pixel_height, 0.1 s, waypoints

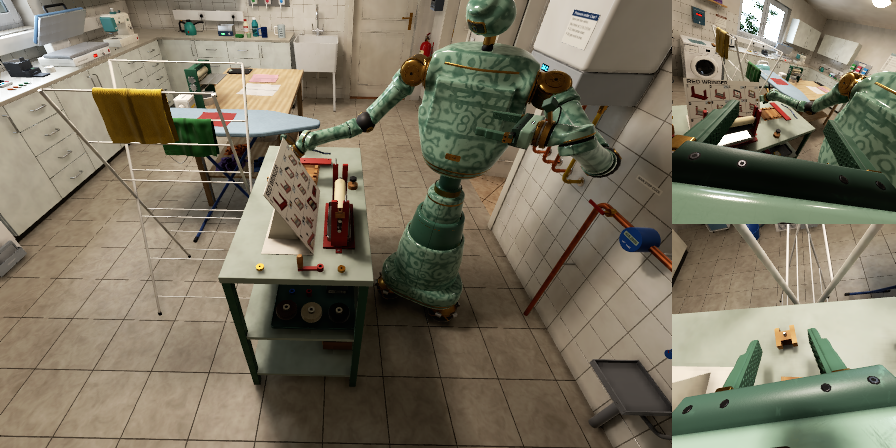R -265 760 1311, -74 66 -12, -16 -1 99, 60. L 434 340 861, -75 7 66, 65 -9 75, 110. Base. Camera 834, 1 64 77, 100 -2 0

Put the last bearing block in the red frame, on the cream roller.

R275170069500500500500 L488122494500500500500 B500500500
